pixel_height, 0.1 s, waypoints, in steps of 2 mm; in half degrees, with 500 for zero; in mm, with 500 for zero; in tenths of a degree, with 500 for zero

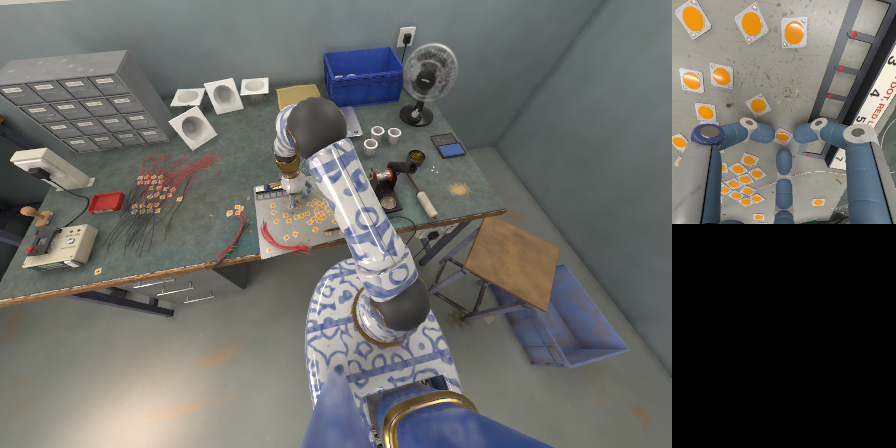R -149 716 512, 0 100 0, 11 0 99, 23, tips 0 -20 132, 17 10 132, -17 10 133. Base. Camera 1481, 0 87 49, 100 0 0

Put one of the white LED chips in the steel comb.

R297198381500500500498t500503500i498499500m502499500 B500500500
